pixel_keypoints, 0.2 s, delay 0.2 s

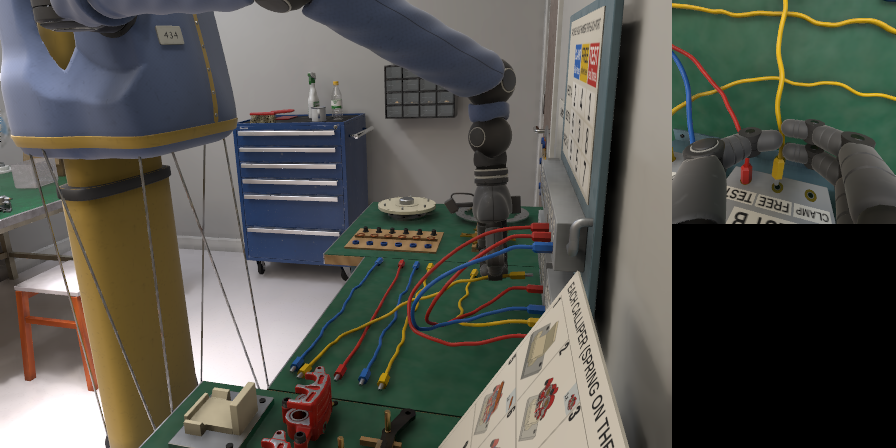R 297 101 1031, 7 99 13, 24 -15 96, 0, tips 0 -13 158, 15 6 161, -15 10 160. Base. Camera 499, -5 -96 -29

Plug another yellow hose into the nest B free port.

R662485496661582497660576502t500505498i500496497m500498499 B500500500
